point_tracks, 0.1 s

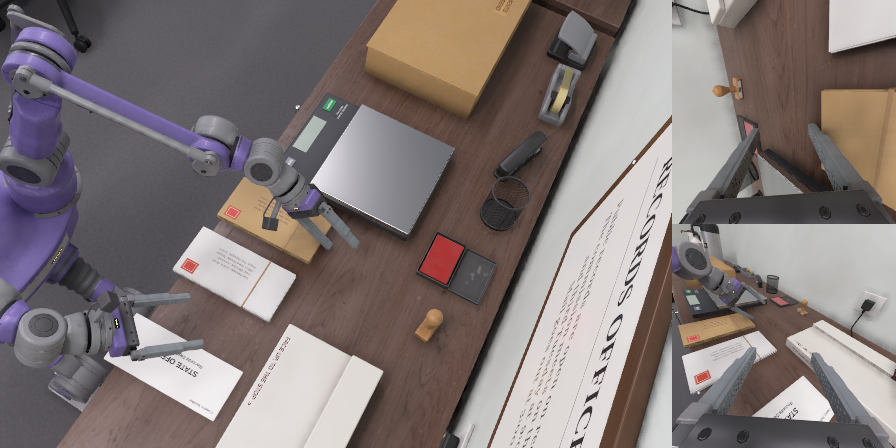R -253 167 1168, 83 -3 56, 35 81 -48, 80. L 7 38 1389, 60 65 47, -66 6 75, 71. Camera 1274, 10 -48 -87
0: (117.7, 328.1, 1.101)
1: (181.0, 295.3, 1.192)
2: (195.3, 346.2, 1.144)
10: (302.1, 202.4, 1.332)
11: (324.1, 242.3, 1.423)
12: (353.6, 240.5, 1.355)

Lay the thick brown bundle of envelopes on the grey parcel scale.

0: (117.7, 328.0, 1.101)
1: (181.0, 295.2, 1.192)
2: (195.3, 346.1, 1.144)
10: (291.5, 196.8, 1.336)
11: (313.9, 237.0, 1.426)
12: (342.9, 235.0, 1.358)
